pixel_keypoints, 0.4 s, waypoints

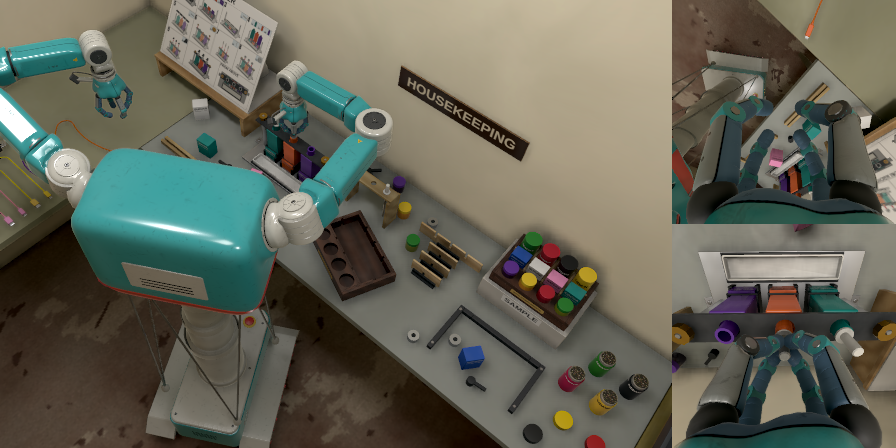R -126 -279 1840, -5 54 84, -6 -84 54, 4, tips 0 -8 123, 9 0 122, 0 10 123, -9 0 122. L -611 -320 1725, -3 57 82, -67 -63 41, 35, tips 0 24 123, 24 0 123, 0 -24 123, -24 0 123. Base. Camera 1545, 4 -56 -83

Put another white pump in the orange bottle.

R457320504457365505457359502t500522485i469500474m501468474r530500475 L270280500278321499286335501t500500500i500500500m500500500r500500500 B500500500
